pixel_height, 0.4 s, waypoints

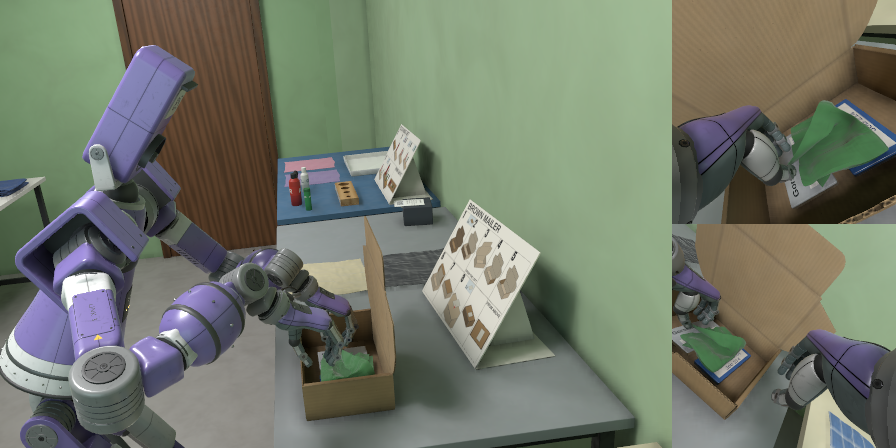R -92 616 1010, 8 100 3, 96 -9 27, 24, tips 15 27 124, 21 67 126, 4 66 125, -12 67 122. L -63 720 1246, 0 100 0, -100 0 -9, 22, tips 15 -28 124, 21 -65 125, 4 -65 125, -13 -66 122. Base. Camera 779, -3 33 95, 100 9 0

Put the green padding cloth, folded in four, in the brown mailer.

R317356163500500500501t500500500i500500500m500500500r500500500 L337346042500499500499t500500500i500500500m500500500r500500500 B500500500
